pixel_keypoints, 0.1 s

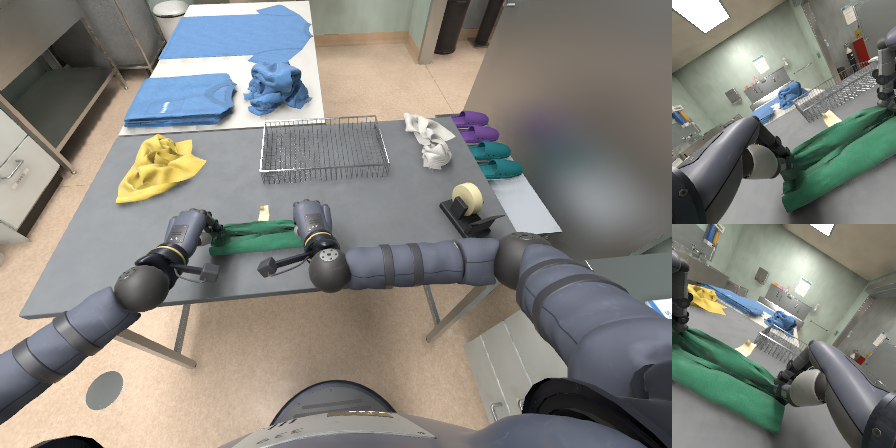R -86 -3 665, -25 11 96, -13 -99 8, 0, tips 14 38 125, 21 48 125, 4 49 125, -13 47 122, -27 49 109. L -270 14 652, 15 8 99, 5 100 -9, 0, tips 15 -40 126, 21 -48 125, 4 -50 126, -12 -47 122, -28 -49 110. Base. Head -6 54. Camera 1438, 0 -58 -81

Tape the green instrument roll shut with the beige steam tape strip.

R471494494463507496462493495t501515495i499494497m500498499l499500500 L347510494383518496383505495t502484495i499506497m501505498r500499500l500500500 B500500500 E499500
